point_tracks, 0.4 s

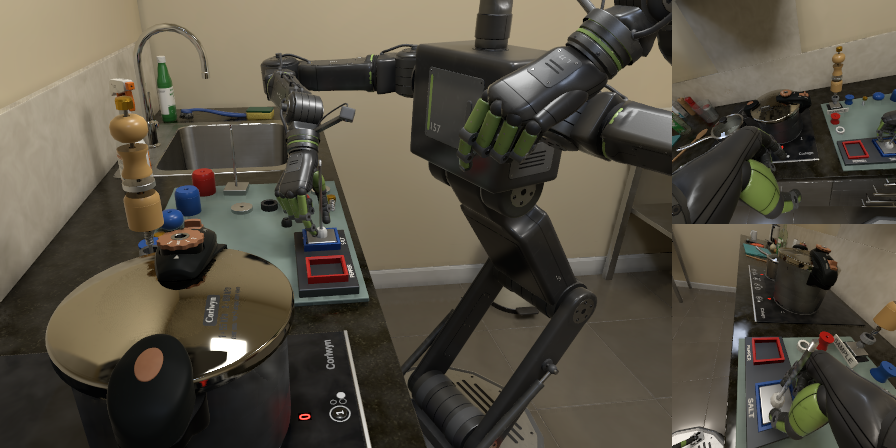R -31 -1 959, 34 88 32, -45 45 -77, 20, tips 15 22 124, 15 71 126, 7 43 74, -10 40 66, -22 39 58. L 177 -78 589, -17 68 71, 90 -19 40, 29, tips 15 -16 124, 15 -77 125, 6 -43 74, -10 -40 66, -21 -39 60. Base. Camera 487, 0 -90 -44
0: (295.3, 163.6, 0.920)
1: (323.4, 217.9, 0.974)
2: (313.4, 227.4, 0.943)
3: (0.015, 0.022, 0.124)
4: (0.015, 0.071, 0.126)
5: (0.007, 0.043, 0.074)
6: (-0.010, 0.040, 0.066)
7: (-0.022, 0.039, 0.058)
10: (534.5, 61.2, 0.504)
11: (504.5, 152.8, 0.599)
12: (471.4, 158.8, 0.579)
13: (0.015, -0.016, 0.124)
14: (0.015, -0.077, 0.125)
15: (0.006, -0.043, 0.074)
16: (-0.010, -0.040, 0.066)
17: (-0.021, -0.039, 0.060)
base: (0.000, 0.000, 0.000)

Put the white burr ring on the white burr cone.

0: (284.1, 130.4, 0.938)
1: (312.3, 185.8, 0.990)
2: (301.3, 194.1, 0.960)
5: (0.006, 0.043, 0.074)
7: (-0.022, 0.039, 0.060)
10: (469.4, 99.2, 0.547)
11: (450.8, 178.8, 0.642)
12: (417.4, 186.1, 0.621)
13: (0.015, -0.014, 0.124)
14: (0.015, -0.079, 0.125)
